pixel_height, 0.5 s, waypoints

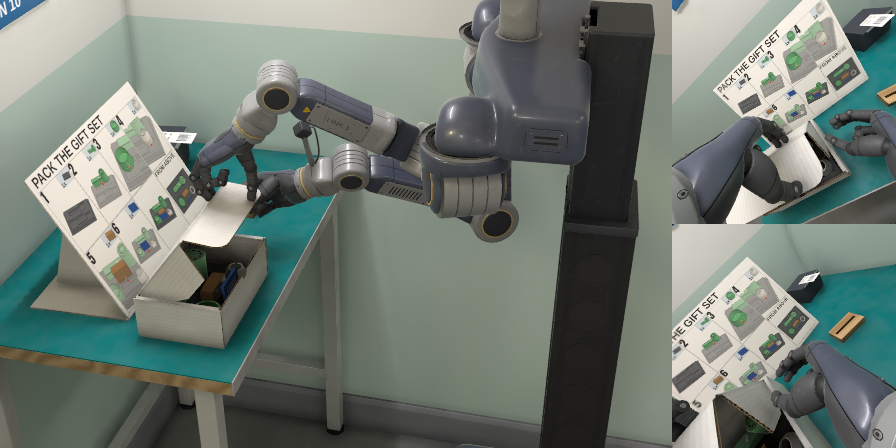R -215 941 1613, -82 36 -45, -39 22 89, 20, tips 15 29 124, 24 65 125, 6 64 125, -10 40 66, -21 39 60. L -205 853 1517, 5 100 -2, 97 -5 -25, 61, tips 16 -9 124, 24 -85 125, 7 -84 125, -10 -40 66, -21 -39 60. Base. Camera 1057, -1 52 85, 100 3 0

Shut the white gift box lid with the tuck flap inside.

R204224081495479488500i500500500m500501500r500500500l500500500 L229192203500500500499t499500500i500501500m499500500r500500500l500500500 B500500500
